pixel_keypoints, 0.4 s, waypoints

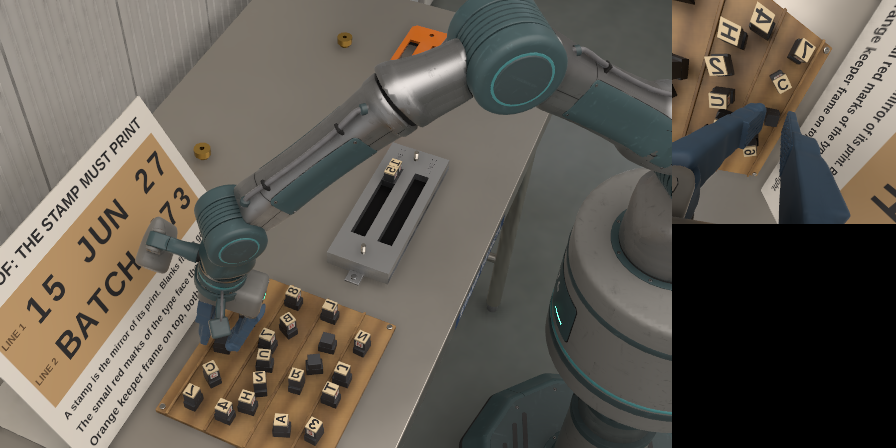R -175 152 1282, -20 60 77, -95 -30 -1, 24. Base. Camera 1129, 0 -66 -76

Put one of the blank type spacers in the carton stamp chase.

R384593504 B500500500
